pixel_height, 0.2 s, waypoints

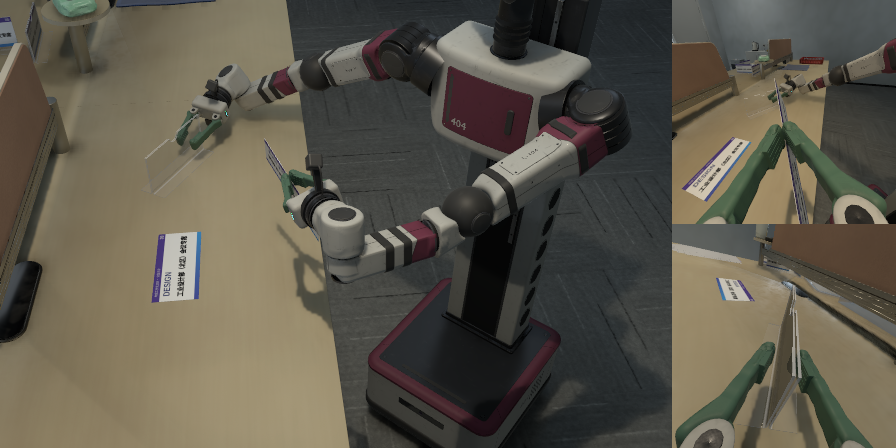R -347 989 1446, -43 27 -86, -89 0 45, 24. L -77 804 1048, -43 20 88, 85 -23 47, 0. Camera 1043, 0 65 76, 100 0 0

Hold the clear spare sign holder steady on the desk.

R187139054500500500476 L291180239500500500501
